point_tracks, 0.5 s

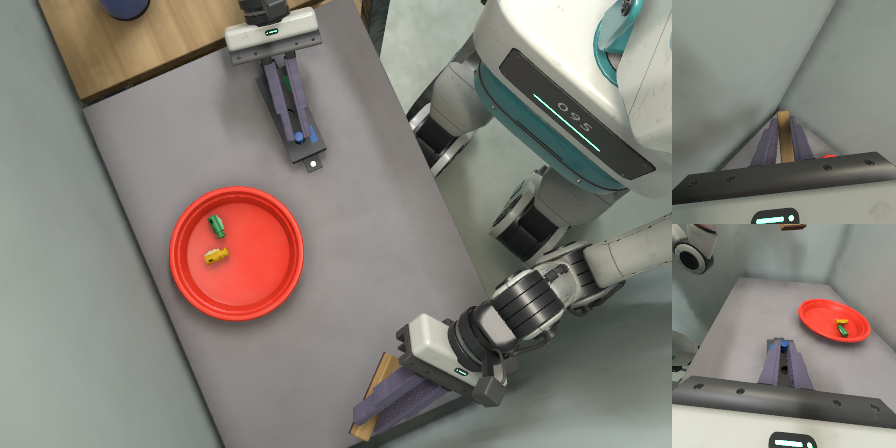R -58 -140 1247, 22 89 39, -97 25 -1, 13. L 45 239 1042, -63 59 51, -78 -45 -44, 21. Base. Camera 1268, 0 -8 -100
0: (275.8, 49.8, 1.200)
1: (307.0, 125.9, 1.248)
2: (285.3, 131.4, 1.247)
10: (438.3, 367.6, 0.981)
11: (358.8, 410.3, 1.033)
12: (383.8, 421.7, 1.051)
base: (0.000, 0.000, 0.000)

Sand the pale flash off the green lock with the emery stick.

0: (275.8, 49.7, 1.200)
1: (311.9, 124.7, 1.248)
2: (280.4, 132.6, 1.247)
10: (438.3, 367.3, 0.981)
11: (365.3, 413.2, 1.038)
12: (377.6, 418.8, 1.047)
